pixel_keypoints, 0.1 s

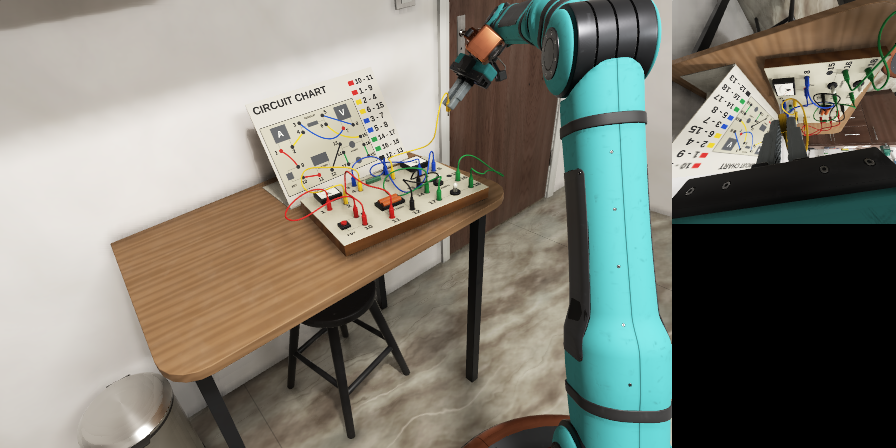R 304 -322 1099, -54 79 27, 47 55 -69, 10. Base. Camera 1298, -15 -84 -52

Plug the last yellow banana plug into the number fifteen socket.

R643279453611338440615342444 B500500500
